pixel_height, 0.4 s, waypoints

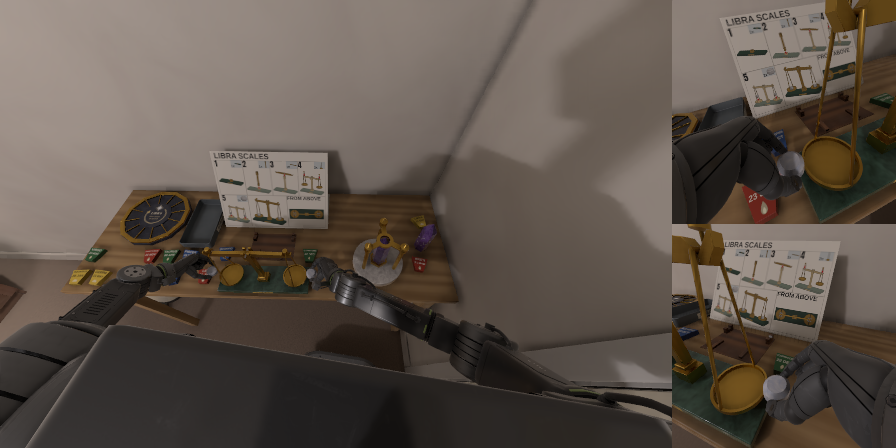R -75 705 284, -60 80 1, 2 0 100, 18, tips 12 18 104, 13 59 105, 5 38 52, -9 35 47, -18 35 42. L -418 706 293, 50 86 -2, -2 -1 -100, 18, tips 12 -18 104, 12 -59 105, 5 -37 53, -9 -36 47, -18 -35 42. Base. Head 8 56. Camera 777, 0 83 56, 100 0 0

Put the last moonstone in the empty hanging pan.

R309272072500501500485t501513497i501488497m500500500r501499501l500500500 L213269072500500500485t501486497i502512497m500500501r500500500l500500500 B500500500 E499500
